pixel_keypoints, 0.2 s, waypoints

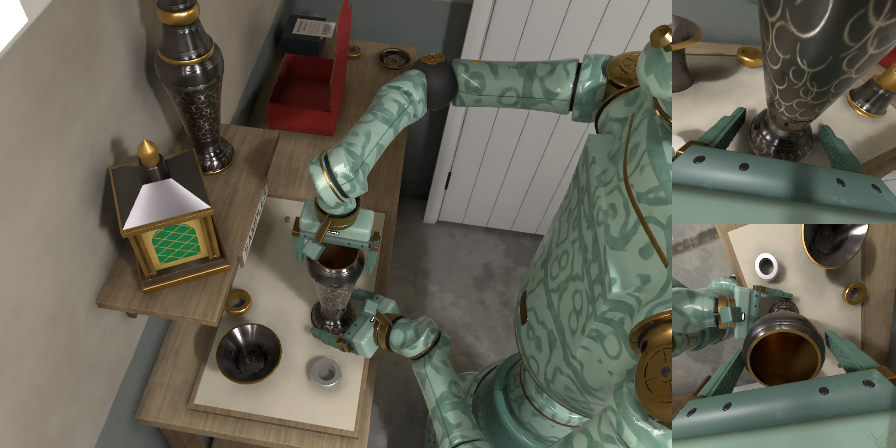R -1 61 975, -3 62 78, -98 -17 11, 110. L -3 174 1116, -74 -15 66, 59 -62 52, 102. Base. Camera 1816, 2 -62 -78

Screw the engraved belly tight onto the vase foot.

R500485500531560500466542499 L546655500510607493484655508 B500500500
